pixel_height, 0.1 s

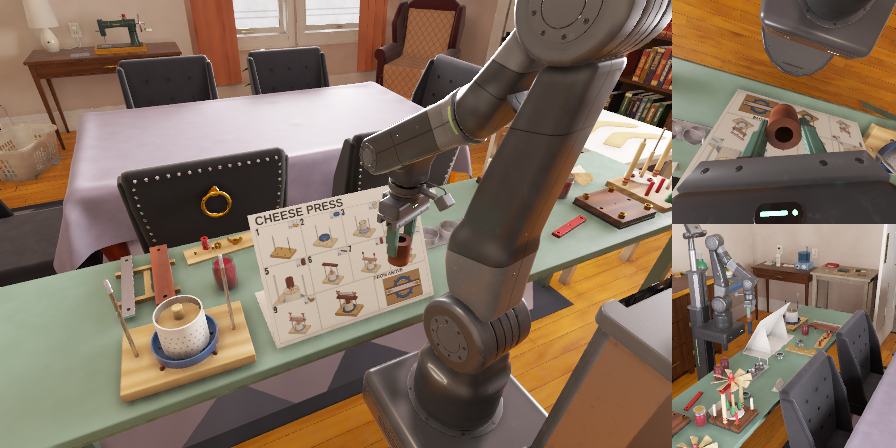R 141 502 664, 1 100 0, -70 1 -71, 43. Base. Camera 731, 1 56 83, 100 -1 0

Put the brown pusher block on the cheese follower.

R370249236500501501490 B500500500
